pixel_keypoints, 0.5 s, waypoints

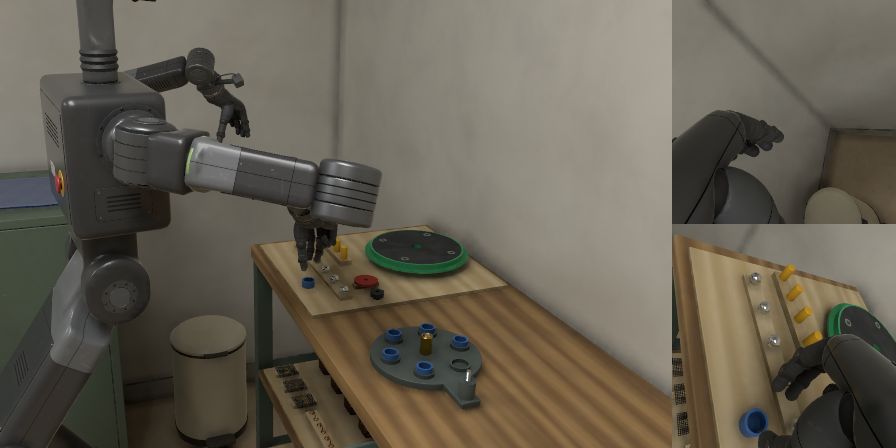R -58 76 1507, -3 94 35, 34 -32 88, 36, tips 15 21 125, 23 72 125, 6 72 126, -10 40 66, -22 39 59. L -275 -232 1881, -3 94 35, -49 29 -82, 96, tips 15 12 123, 21 -106 124, 4 -106 125, -13 -107 122, -28 -104 102. Base. Camera 668, 3 -94 -35

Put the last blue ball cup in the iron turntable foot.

R473501508468585511476572504t500506500i500495500m500494500r500500499l501500500 L396302500383375500409363500 B500500500
